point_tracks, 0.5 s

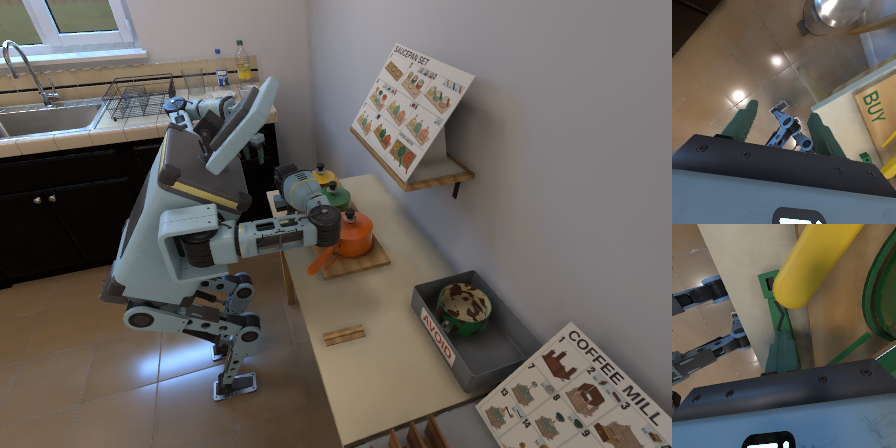R -170 -9 1334, 1 79 61, 95 -20 24, 0. L -367 -293 1547, 0 79 62, 87 31 -39, 70. Base. Camera 1602, -1 -79 -62
0: (288.2, 194.7, 1.260)
1: (288.7, 221.2, 1.331)
2: (293.7, 220.2, 1.336)
10: (249.4, 132.6, 1.473)
11: (261.3, 160.3, 1.529)
12: (245.8, 155.5, 1.565)
base: (0.000, 0.000, 0.000)

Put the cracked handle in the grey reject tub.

0: (284.5, 195.8, 1.258)
1: (285.1, 222.3, 1.329)
2: (290.1, 221.3, 1.333)
10: (249.5, 132.5, 1.473)
11: (261.4, 160.2, 1.529)
12: (245.9, 155.5, 1.565)
